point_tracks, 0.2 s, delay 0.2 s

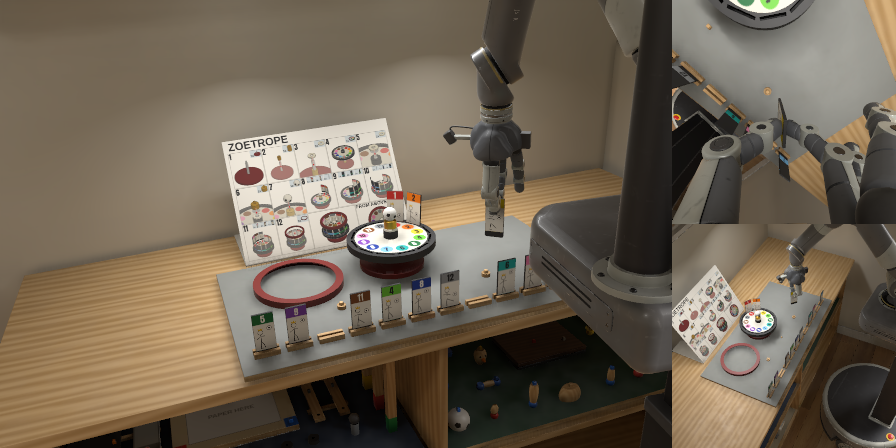R 326 -46 1253, 11 88 45, 42 -45 78, 0, tips 0 -12 175, 30 103 172, 0 8 177, -30 95 176. Base. Camera 1414, -7 -91 -40
0: (495.1, 145.3, 1.199)
1: (493.5, 202.7, 1.246)
2: (495.7, 198.5, 1.261)
3: (0.000, -0.012, 0.175)
4: (0.030, 0.103, 0.172)
5: (0.000, 0.008, 0.177)
6: (-0.030, 0.095, 0.176)
base: (0.000, 0.000, 0.000)

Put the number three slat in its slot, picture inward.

0: (445.6, 139.1, 1.260)
1: (444.4, 194.2, 1.306)
2: (451.5, 191.4, 1.315)
3: (0.000, 0.008, 0.165)
4: (0.030, 0.097, 0.175)
5: (0.000, -0.022, 0.159)
6: (-0.030, 0.094, 0.177)
